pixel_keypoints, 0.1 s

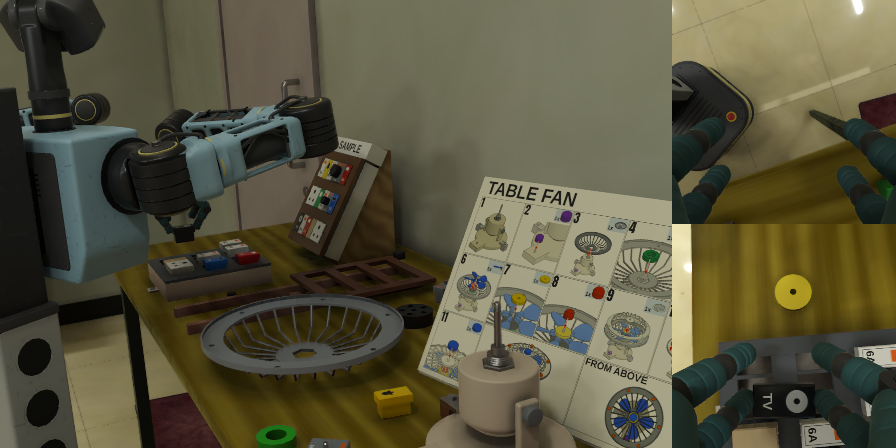R -323 -8 1650, -10 77 63, 94 -14 31, 36, tips 19 -26 131, 19 26 131, -19 28 131, -19 -28 131. L -564 -33 1722, -20 96 21, -7 -23 97, 77, tips 19 47 131, 19 -46 131, -19 -47 131, -19 47 131. Base. Camera 481, -6 -97 -23

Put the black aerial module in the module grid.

R330434509315504507345499510t500500500i500500501m500486497r500513497 L250396500248469498237482502t500500500i500500500m500500500r500499500 B500500500
